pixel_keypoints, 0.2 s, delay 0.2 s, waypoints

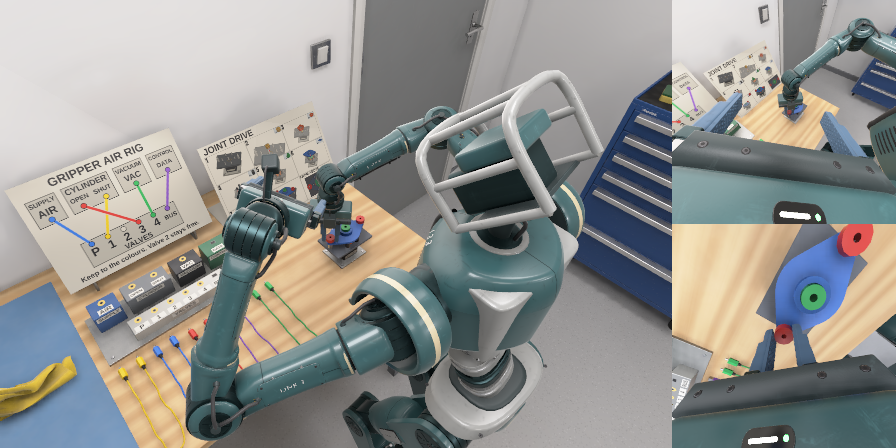R -16 35 1237, -2 70 71, 100 5 -2, 24. L -83 -53 798, 16 -32 93, 93 36 -3, 110. Base. Camera 1818, 2 -70 -71

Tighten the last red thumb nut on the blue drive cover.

R494469498484516498503517498 L434485501 B500500500
